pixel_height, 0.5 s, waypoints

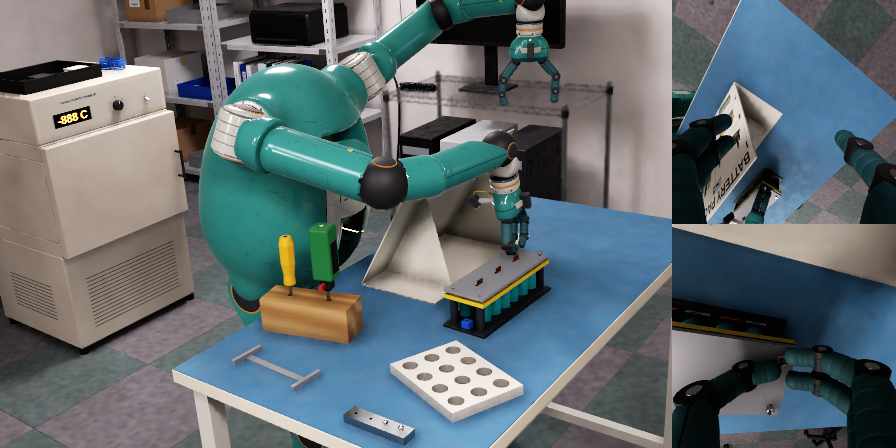R 322 712 1650, 16 98 11, 42 -17 89, 3, tips 0 -11 129, 12 9 130, -12 8 130. L 421 471 1995, -1 100 0, 99 1 -12, 100, tips 0 59 145, 12 -58 147, -12 -58 147. Base. Camera 793, -3 35 93, 100 8 0

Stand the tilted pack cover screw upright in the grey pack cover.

R515248081499499505500t500500500i500500500m500500500 L528097321500500500501i500500500m500500500 B500500500
